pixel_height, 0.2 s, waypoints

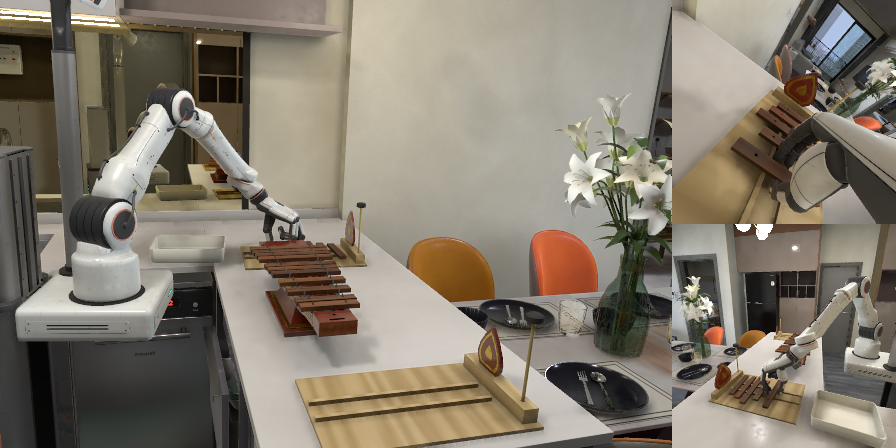R -159 554 1865, 3 100 0, 97 -3 22, 34, tips 21 39 177, 34 94 178, 9 94 178, -14 57 94, -31 55 84. Base. Camera 589, 1 24 97, 100 -5 0

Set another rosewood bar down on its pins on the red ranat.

R281248033500500500499t500500500i500500500m500501500r500500500l501500500 B500500500
